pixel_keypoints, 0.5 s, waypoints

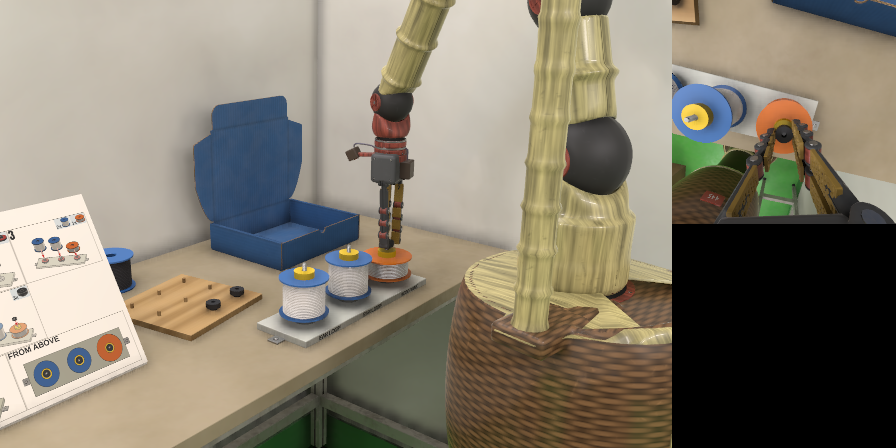R 106 25 1528, -1 95 30, 38 -27 89, 26. Base. Camera 596, 1 -95 -30

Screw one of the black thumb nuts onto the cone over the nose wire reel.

R552432501541521500558512501 B500500500
